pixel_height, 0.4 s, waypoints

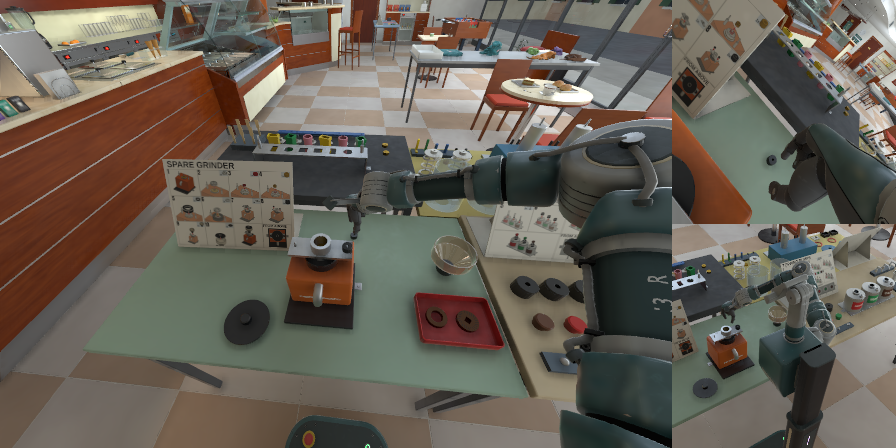R 52 492 473, 0 100 -2, -21 2 98, 21, tips 15 21 124, 15 72 125, 7 43 74, -10 40 65, -21 40 59. Base. Head 6 46. Camera 636, 0 72 69, 100 0 0

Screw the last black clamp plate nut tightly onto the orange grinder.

R353229040502504500501t500500500i500499500m500501499r500500500l500499501
